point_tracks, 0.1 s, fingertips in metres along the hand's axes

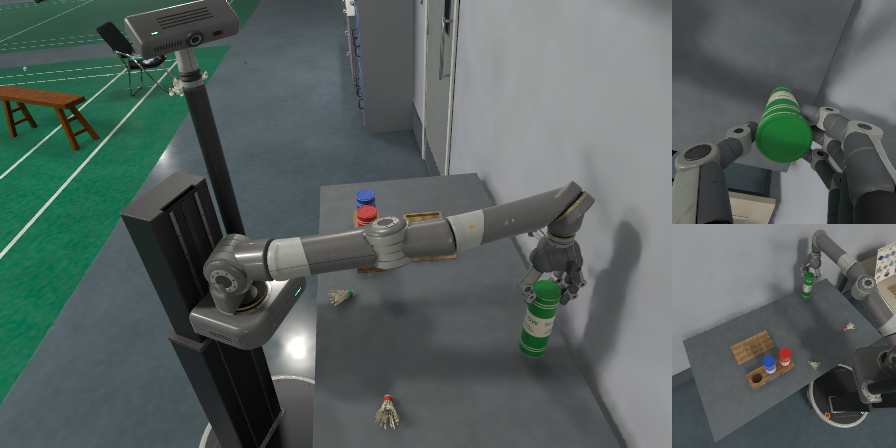R 537 175 1145, 11 79 61, 96 -24 13, 63, tips 0 -44 175, 30 30 178, 0 42 178, -30 30 178. Base. Camera 1133, -9 -80 -59
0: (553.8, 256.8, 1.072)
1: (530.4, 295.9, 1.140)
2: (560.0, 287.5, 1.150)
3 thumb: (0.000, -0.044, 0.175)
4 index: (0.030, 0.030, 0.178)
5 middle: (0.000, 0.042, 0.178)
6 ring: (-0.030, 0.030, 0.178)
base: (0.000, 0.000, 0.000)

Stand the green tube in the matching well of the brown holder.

0: (547.3, 242.9, 1.098)
1: (527.4, 281.4, 1.166)
2: (551.4, 274.7, 1.174)
3 thumb: (0.000, -0.025, 0.172)
4 index: (0.030, 0.018, 0.175)
5 middle: (0.000, 0.032, 0.176)
6 ring: (-0.030, 0.019, 0.175)
